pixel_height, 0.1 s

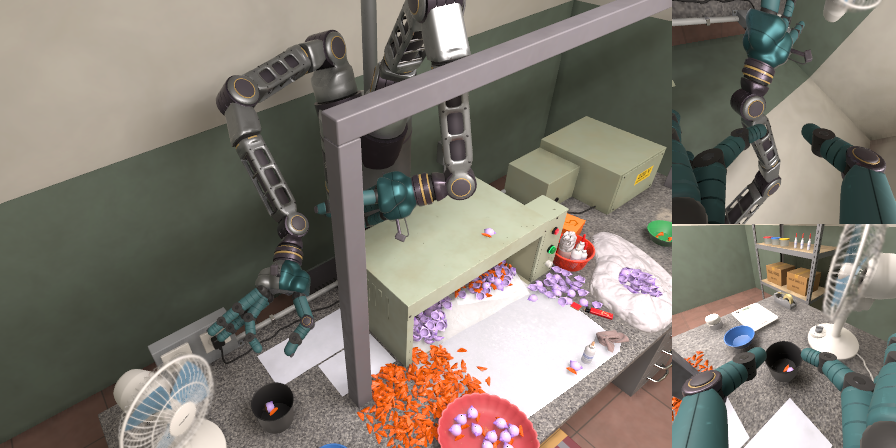R -243 1082 820, -14 42 -90, -99 0 16, 60, tips 0 -46 232, 37 164 207, 0 43 235, -37 164 207. L -74 823 1060, -97 24 6, -22 -70 -68, 60, tips 0 46 232, 37 -164 207, 0 -43 235, -37 -164 207. Camera 1293, -4 63 77, 100 7 0

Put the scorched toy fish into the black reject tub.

R274338219500499500501t500500500i500499500m500501500r500500500 L329209470500500500501t500500500i500500500m500500500r500500500
